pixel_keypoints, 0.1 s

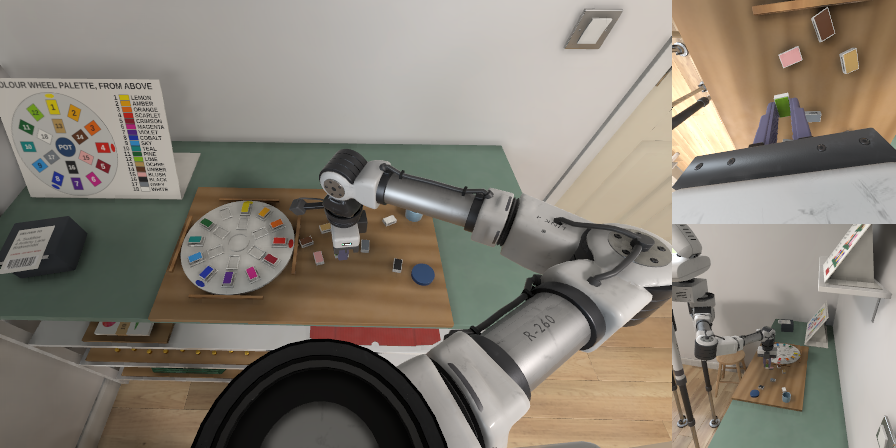R 13 56 695, 0 60 80, -11 -79 60, 18. Base. Head -7 53. Camera 672, 0 -60 -80

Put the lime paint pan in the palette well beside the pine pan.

R480471524482529530483517514
